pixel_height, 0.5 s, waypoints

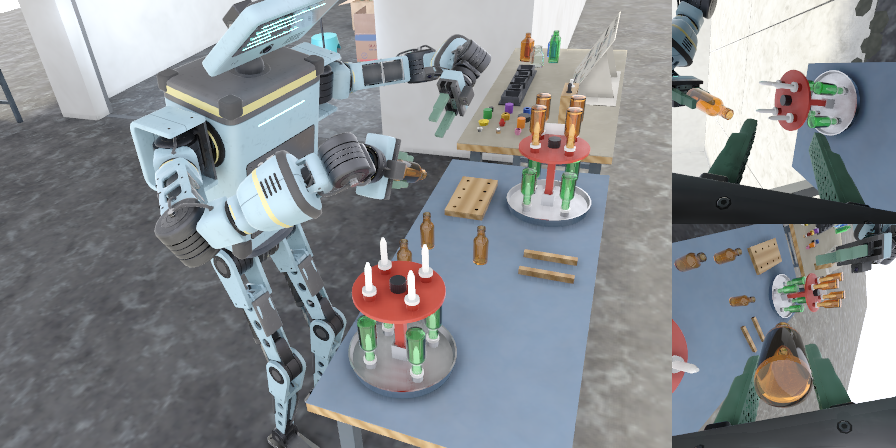R 76 522 977, 52 51 69, 28 -86 43, 40. L 183 555 1253, -52 49 -70, 28 87 40, 50. Base. Camera 995, -6 54 84, 99 11 0

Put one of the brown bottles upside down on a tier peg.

R407183468464499525490 L461142361536500474500 B500500500
